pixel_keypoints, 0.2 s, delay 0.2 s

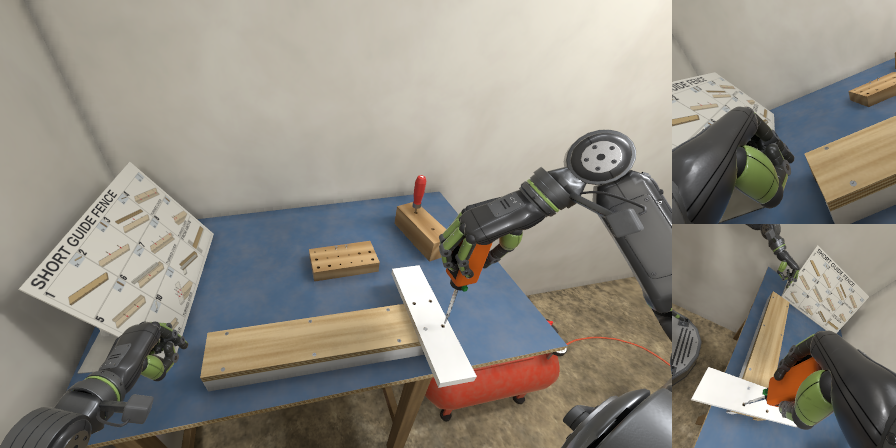R 224 74 512, -3 78 63, -100 -3 -1, 26, tips -2 23 122, 21 55 122, 4 74 125, -11 79 121, -29 69 109. L -287 226 583, 28 34 90, 16 91 -40, 0, tips 21 -44 80, 17 -48 124, 6 -44 75, -10 -40 66, -22 -38 59. Base. Camera 1449, 0 -78 -63

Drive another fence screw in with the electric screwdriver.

R659482508643569507624569508t510544481i500500500m502477490r501491498l506498499 L289680499t500500500i499500500m500501500r500500500l501500501 B500500500
